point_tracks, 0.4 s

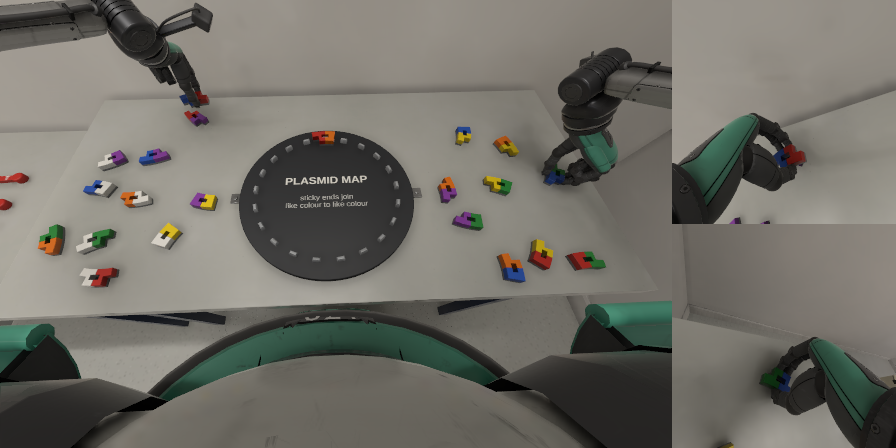R 493 -111 532, -1 43 90, 90 41 -18, 25, tips 15 26 124, 24 66 126, 6 66 125, -10 42 56, -22 42 51. L -323 -292 547, -1 44 90, 38 83 -40, 25, tips 15 -27 124, 24 -66 126, 7 -67 125, -10 -42 56, -22 -42 51. Base. Head -2 58. Camera 443, 0 -44 -90
0: (615.0, 130.9, 0.424)
1: (546.8, 169.3, 0.536)
2: (568.1, 176.7, 0.528)
3: (0.015, 0.026, 0.124)
4: (0.024, 0.066, 0.126)
5: (0.006, 0.066, 0.125)
6: (-0.010, 0.042, 0.056)
7: (-0.022, 0.042, 0.051)
10: (159.1, 34.6, 0.439)
11: (194.5, 101.0, 0.538)
12: (191.7, 88.9, 0.556)
13: (0.015, -0.027, 0.124)
14: (0.024, -0.066, 0.126)
15: (0.007, -0.067, 0.125)
16: (-0.010, -0.042, 0.056)
17: (-0.022, -0.042, 0.051)
base: (0.000, 0.000, 0.000)
head: (-0.043, 1.017)

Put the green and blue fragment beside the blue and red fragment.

0: (615.3, 130.6, 0.424)
1: (550.4, 170.3, 0.535)
2: (564.8, 175.3, 0.529)
3: (0.017, 0.049, 0.117)
4: (0.022, 0.054, 0.122)
5: (0.006, 0.055, 0.121)
6: (-0.010, 0.041, 0.057)
7: (-0.021, 0.041, 0.051)
10: (224.1, 47.2, 0.423)
11: (247.4, 111.3, 0.524)
12: (244.5, 102.8, 0.536)
13: (0.017, -0.049, 0.117)
14: (0.022, -0.054, 0.122)
15: (0.006, -0.056, 0.121)
16: (-0.011, -0.042, 0.056)
17: (-0.021, -0.041, 0.051)
